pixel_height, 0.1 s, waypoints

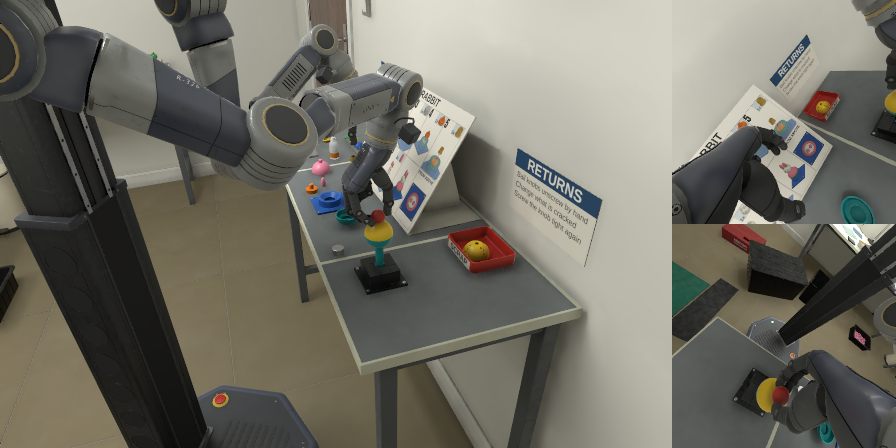R 50 458 768, 30 95 7, -93 31 -22, 21, tips 15 29 124, 24 65 125, 6 65 125, -9 40 63, -21 39 57. L 59 404 1009, 0 100 0, -99 0 16, 74, tips 15 -2 124, 24 -91 125, 7 -91 125, -10 -40 66, -21 -39 59. Base. Camera 613, -3 53 85, 100 7 0

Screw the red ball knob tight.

R376213155500545500485t502513496i499493498m500494498r500500498l501500498 L373139208500501500501t500501500i500500500m500500500r500500499l500500500 B500500500
